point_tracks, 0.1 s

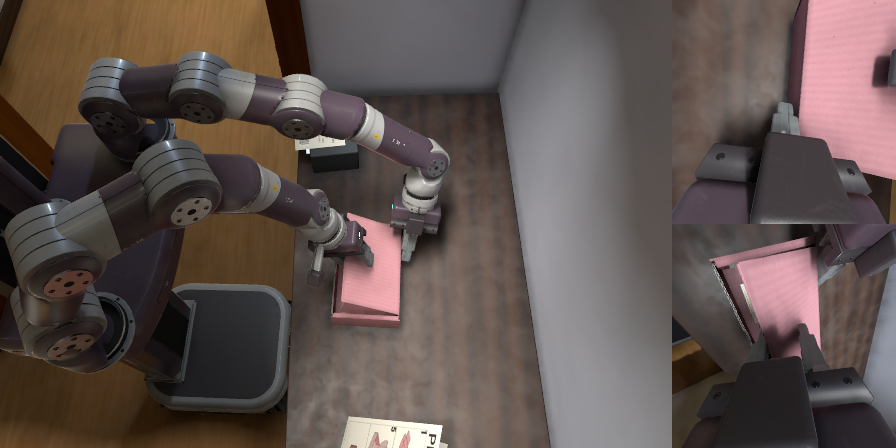R 42 70 1082, 41 42 81, 91 -9 -41, 41. L 149 62 1160, -12 83 55, -99 -16 3, 0. Base. Camera 1119, -6 -43 -90
0: (331.0, 233.7, 0.985)
1: (342.1, 259.3, 1.095)
2: (370.4, 257.4, 1.070)
10: (416.4, 204.2, 1.093)
11: (400.4, 251.3, 1.160)
12: (409.8, 252.8, 1.159)
base: (0.000, 0.000, 0.000)

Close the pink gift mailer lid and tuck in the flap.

0: (331.6, 234.7, 0.989)
1: (340.8, 259.7, 1.099)
2: (367.2, 258.6, 1.078)
10: (416.0, 204.6, 1.094)
11: (399.8, 251.5, 1.161)
12: (409.2, 253.1, 1.160)
